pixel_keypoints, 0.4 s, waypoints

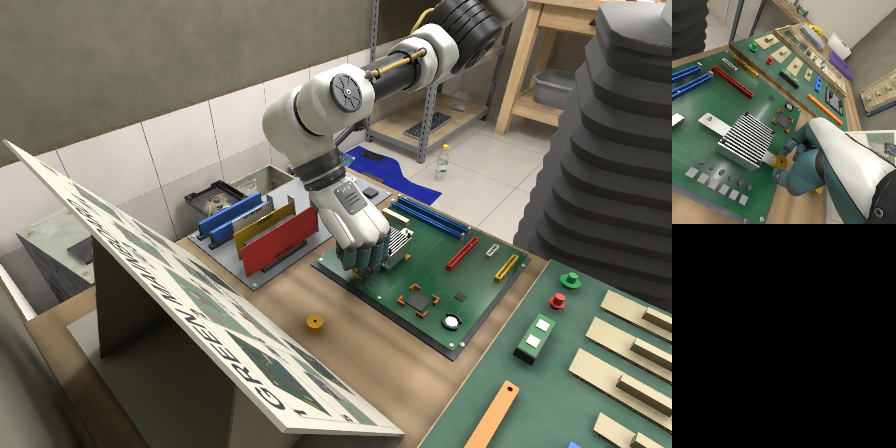R 35 60 589, -2 78 63, 74 43 -51, 7, tips 14 31 124, 15 62 125, 7 44 72, -10 40 64, -21 39 58. Base. Camera 441, 1 -78 -62

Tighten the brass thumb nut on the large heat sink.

R527459501522550502523565499t503522492i505476490m500500496r500500496l501501496 B500500500
